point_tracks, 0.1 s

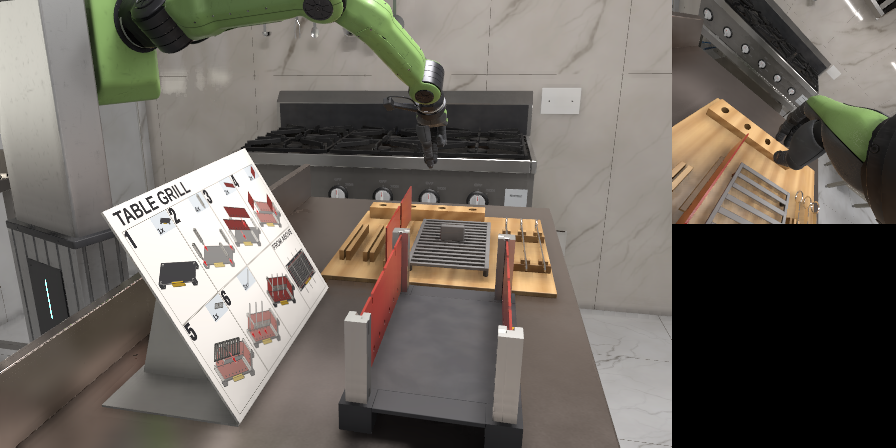R 217 -147 1351, 14 92 38, 21 -40 89, 15, tips 15 32 124, 24 62 125, 7 62 125, -10 40 66. Base. Camera 1318, -2 -95 -30
0: (424.9, 107.1, 1.306)
1: (428.9, 161.1, 1.335)
2: (429.9, 156.5, 1.366)
3: (0.015, 0.032, 0.124)
4: (0.024, 0.062, 0.125)
5: (0.007, 0.062, 0.125)
6: (-0.010, 0.040, 0.066)
base: (0.000, 0.000, 0.000)

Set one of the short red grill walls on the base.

0: (417.8, 104.7, 1.293)
1: (426.5, 158.3, 1.326)
2: (423.0, 153.8, 1.358)
3: (0.015, 0.032, 0.125)
6: (-0.010, 0.040, 0.067)
